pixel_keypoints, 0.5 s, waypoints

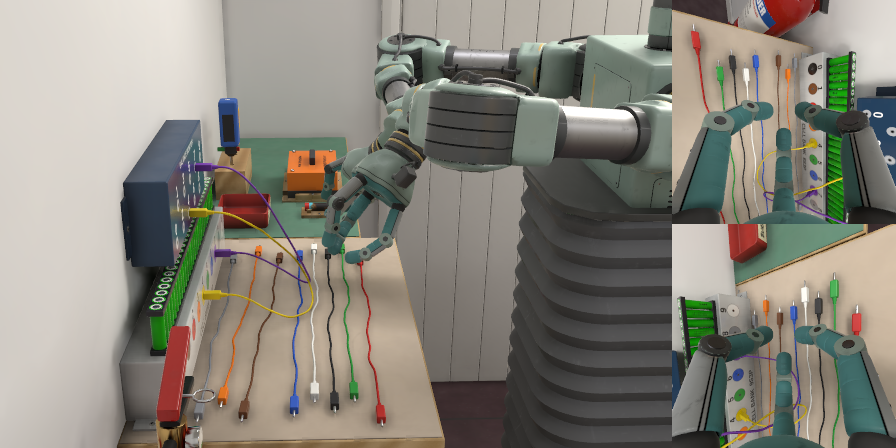R -3 -37 1469, -54 51 67, 55 82 -18, 27, tips 0 -22 147, 18 11 146, -18 10 146. L 6 30 1121, -57 82 -11, -58 -49 -66, 27, tips 0 22 147, 18 -11 147, -19 -11 147. Base. Camera 635, 0 -93 -37

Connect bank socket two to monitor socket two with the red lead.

R553446501526476517535512510t500500500i500500500m499500500 L585559455545674434560690446t500500501i500500500m500500500 B500500500
